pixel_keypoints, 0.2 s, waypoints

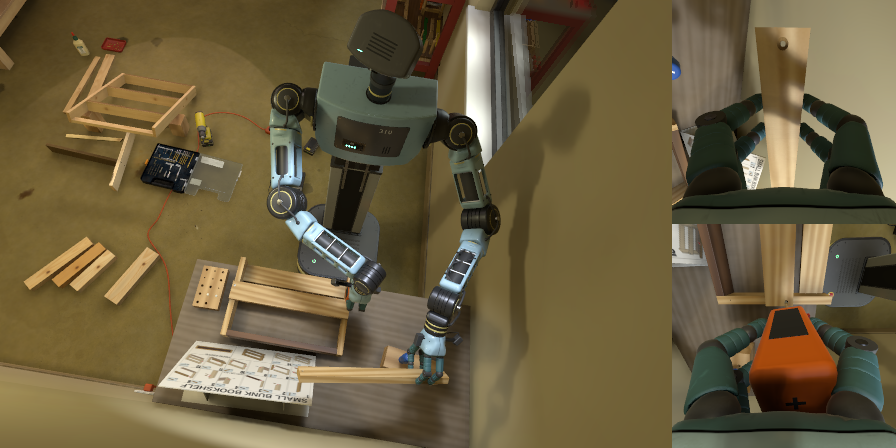R 61 226 1218, -12 39 91, 15 -90 41, 35, tips 19 -21 128, 19 30 130, -19 -1 121, -19 -12 127. L 232 411 1057, -22 95 23, 25 28 -92, 30, tips 19 22 130, 19 -25 130, -19 -25 131, -19 22 130. Base. Camera 1441, 8 -40 -91

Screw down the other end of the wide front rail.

R524594510517617512518598506t499537478i500441454m500474475r500541463 L595666500587730506580717494t500461478i500556448m500555446r500448453 B500500500
